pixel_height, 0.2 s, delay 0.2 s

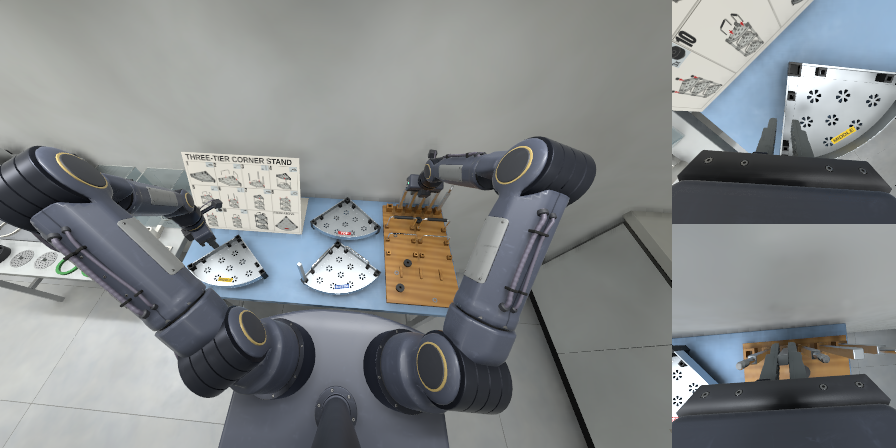R 308 654 578, 3 91 42, 100 0 -8, 11. L -437 703 384, 0 100 0, 65 0 -76, 20. Base. Camera 784, 0 84 55, 100 0 0

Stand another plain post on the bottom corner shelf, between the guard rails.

R420180189500500500489 B500500500
